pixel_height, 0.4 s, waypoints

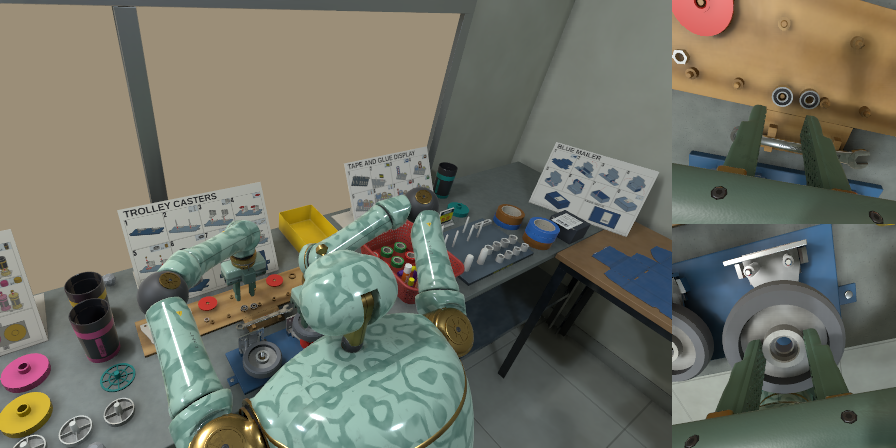R 21 814 706, 0 100 1, 84 0 54, 33. L -175 845 811, 0 100 -1, 84 1 55, 31. Base. Camera 926, 6 58 81, 99 -10 0

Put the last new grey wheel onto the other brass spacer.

R311320106500500500467 L244293081 B500500500
